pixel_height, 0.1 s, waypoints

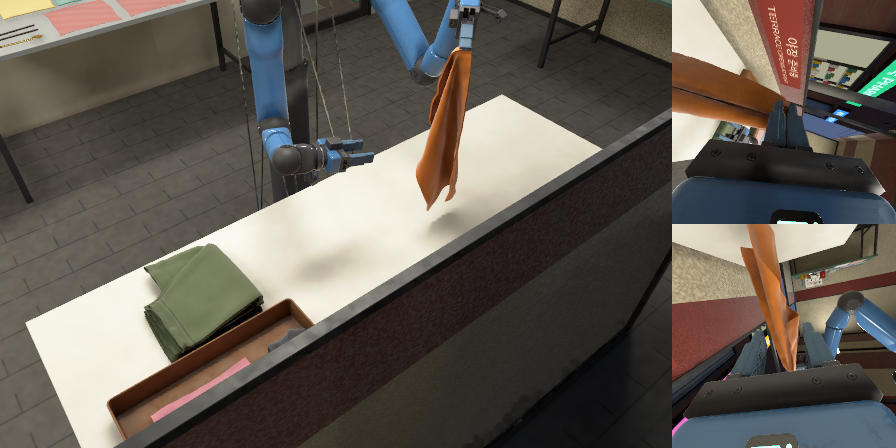R 71 920 1241, 89 19 42, -43 0 90, 52. L 320 671 1335, -16 34 -93, -6 -94 -34, 6. Base. Camera 1246, 0 69 72, 100 0 0

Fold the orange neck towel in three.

R362151329500493499500 L457045574500532500501 B500500500
